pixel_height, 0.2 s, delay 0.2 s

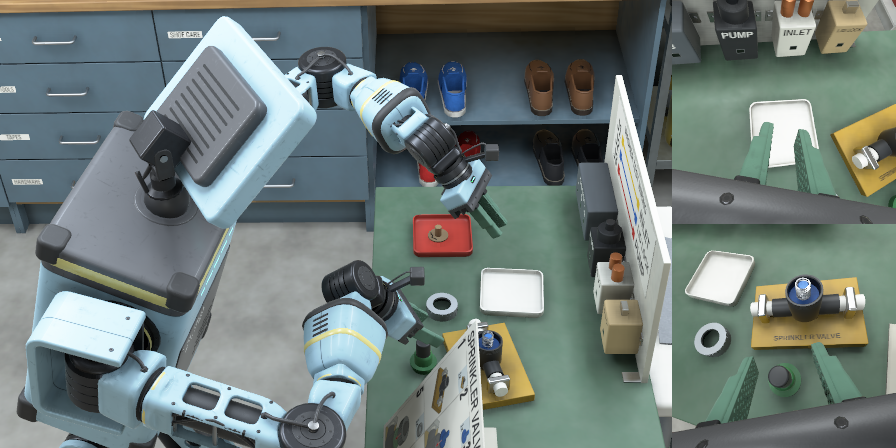R 86 1386 1335, 62 75 24, 36 0 -93, 54. L 229 1345 1551, 58 77 -26, -41 1 -91, 22. Base. Camera 1501, -3 65 76, 100 5 0

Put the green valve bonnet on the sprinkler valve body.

R408332104500483500500 L496225156 B500500500
